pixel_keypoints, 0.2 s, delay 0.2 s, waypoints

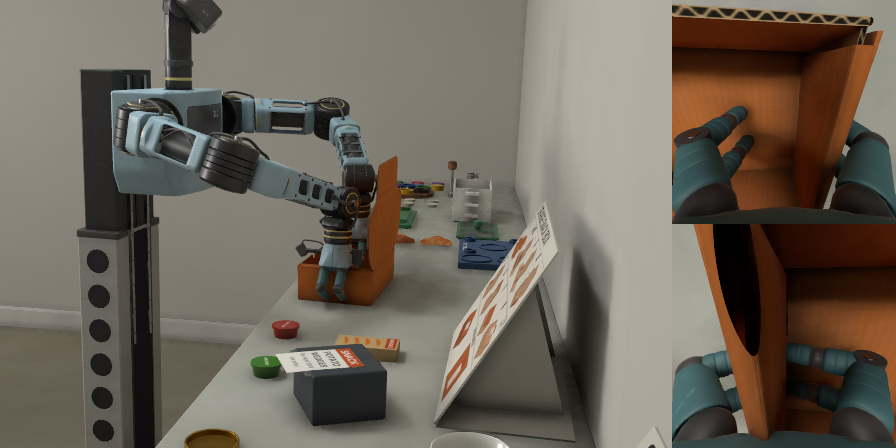R -2 172 1749, -4 99 12, 25 -10 96, 4, tips 19 -13 106, 19 8 103, -19 8 102, -19 -13 104. L 51 109 1951, 0 97 24, 23 -23 94, 74, tips 19 44 131, 19 -46 130, -19 -42 131, -19 44 131. Base. Camera 502, 2 -98 -19

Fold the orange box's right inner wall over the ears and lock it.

R499544498497627504499624501t500501499i500502501m500504502r500503499 L520500500523564497516580506t500501500i500508502m500491500r500500500 B500501500
